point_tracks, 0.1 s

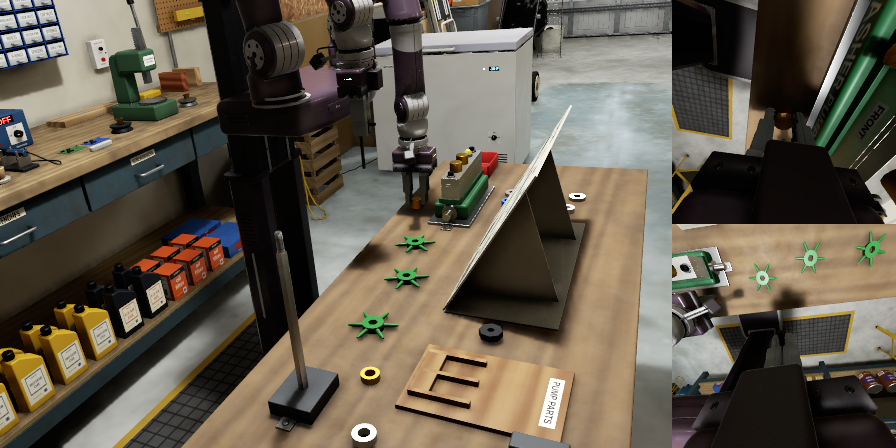R 51 -188 1166, 11 91 41, -38 42 -83, 5. L 195 -64 1427, 11 91 40, 91 7 -41, 28. Base. Camera 1385, -11 -91 -40
0: (355.4, 66.1, 1.117)
1: (363.2, 126.0, 1.176)
2: (358.9, 129.6, 1.155)
10: (413.0, 149.0, 1.379)
11: (425.5, 197.2, 1.418)
12: (406.4, 196.2, 1.437)
base: (0.000, 0.000, 0.000)

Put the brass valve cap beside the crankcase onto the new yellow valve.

0: (355.2, 65.9, 1.117)
1: (362.7, 126.2, 1.174)
2: (359.2, 129.1, 1.158)
10: (411.7, 130.1, 1.362)
11: (418.8, 178.9, 1.407)
12: (410.4, 179.0, 1.413)
